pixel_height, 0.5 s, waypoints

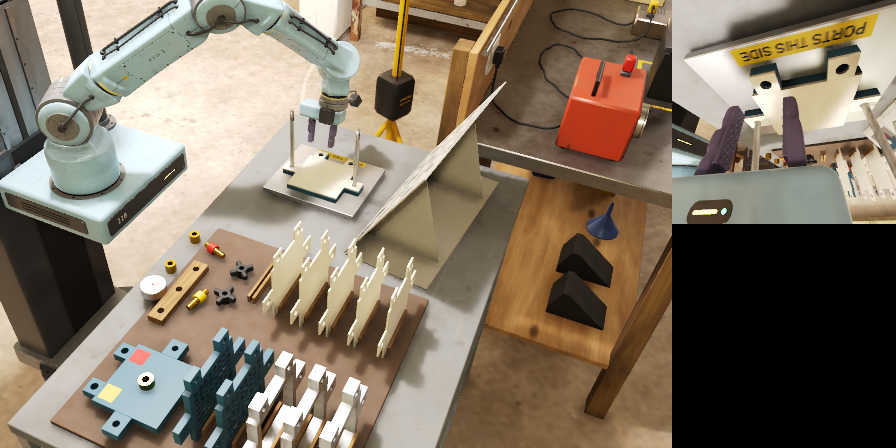R 19 889 1296, -8 98 -19, 91 -1 -42, 42. Base. Camera 962, 3 66 75, 100 -4 0

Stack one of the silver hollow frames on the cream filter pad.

R334128184508523486500 B500500500
